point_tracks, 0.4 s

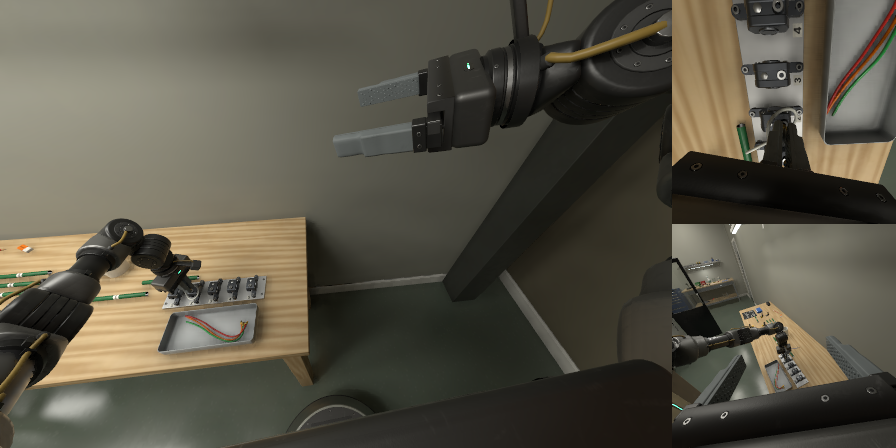R 27 -123 257, -92 0 40, 26 -75 61, 110. L -503 218 764, 0 69 73, -17 72 -68, 6. Base. Head -9 47. Camera 1629, 0 -69 -73
0: (481.2, 91.3, 0.210)
1: (345.1, 146.7, 0.218)
2: (367.9, 93.7, 0.297)
10: (168.5, 267.8, 0.676)
11: (185.1, 290.4, 0.755)
12: (189.8, 283.4, 0.772)
base: (0.000, 0.000, 0.000)
head: (-0.160, 0.814)

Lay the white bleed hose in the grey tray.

0: (481.4, 91.2, 0.209)
1: (345.1, 146.7, 0.217)
2: (367.9, 93.6, 0.297)
10: (165.3, 264.7, 0.664)
11: (182.4, 286.6, 0.745)
12: (187.8, 282.0, 0.757)
